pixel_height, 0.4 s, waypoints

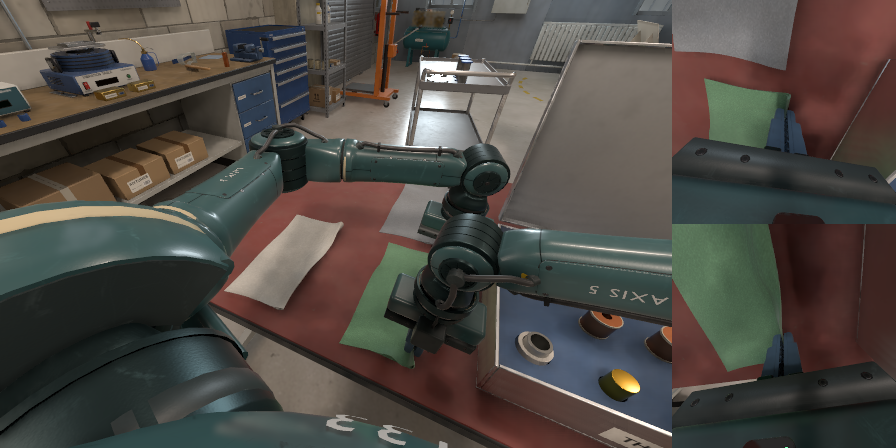R 119 405 199, -6 100 4, 90 6 -42, 3. L 201 405 365, -6 100 3, 90 7 -43, 2. Base. Head 43 40. Camera 419, 0 64 77, 100 0 0

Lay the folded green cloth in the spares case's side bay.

R414335038500500500501 L437252037500500501501 B500500500 E500500
